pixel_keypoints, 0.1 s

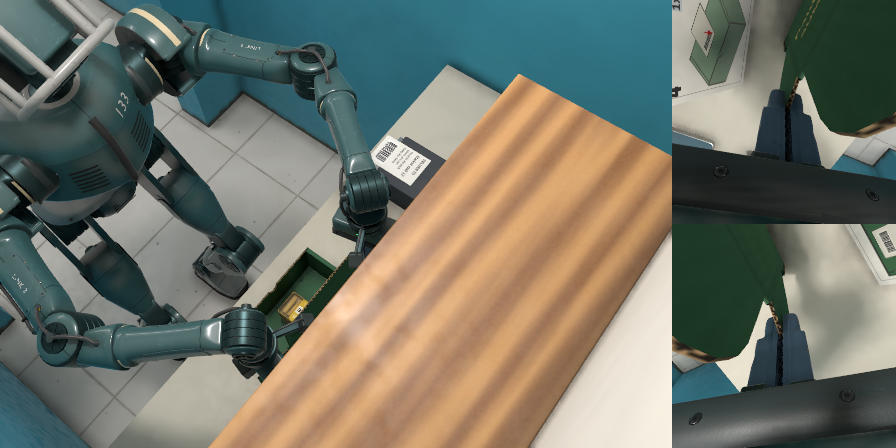R -107 243 1200, 12 41 91, 61 69 -39, 2. L 56 56 1285, 3 51 86, -90 -36 25, 2. Base. Camera 1362, -6 -45 -89

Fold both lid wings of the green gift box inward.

R420679503434699501438712502 L525492501522541500531544502 B500500500
